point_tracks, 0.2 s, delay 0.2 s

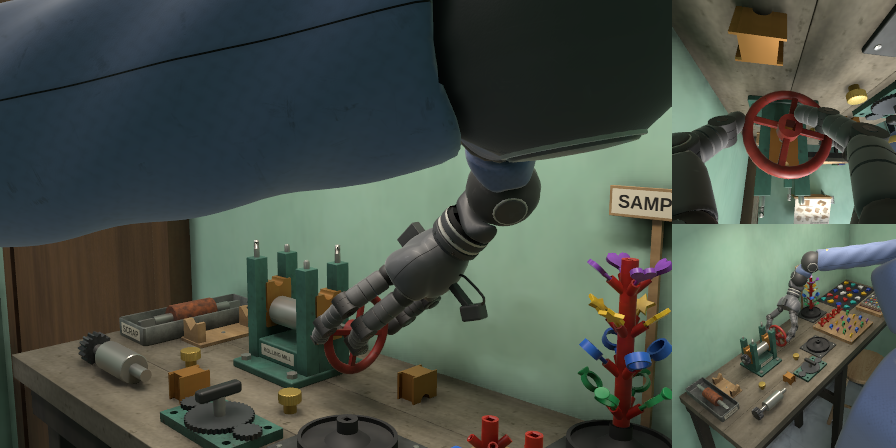R 39 134 913, -52 65 56, -68 9 -73, 76, tips 0 -55 176, 15 21 174, -15 66 178. Camera 1172, -1 -99 -15
0: (422.1, 271.5, 0.845)
1: (390.0, 322.5, 0.948)
2: (340.2, 337.7, 0.877)
3: (0.000, -0.055, 0.176)
4: (0.015, 0.021, 0.174)
5: (-0.015, 0.066, 0.178)

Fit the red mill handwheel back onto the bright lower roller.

0: (423.5, 272.0, 0.845)
1: (387.7, 324.0, 0.942)
2: (345.8, 337.0, 0.883)
3: (0.000, -0.028, 0.173)
4: (0.015, 0.020, 0.173)
5: (-0.015, 0.027, 0.174)
